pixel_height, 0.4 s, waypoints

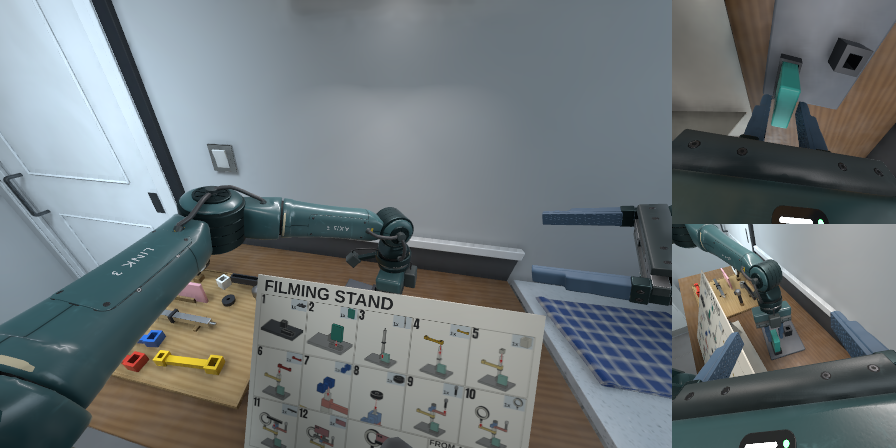R 288 181 242, -67 37 64, 61 -21 77, 110. L 136 433 341, 14 99 -7, 42 0 91, 32. Base. Camera 532, 0 53 85, 100 0 0

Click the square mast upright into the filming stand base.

R549242351 L396267215501507501500 B500500500
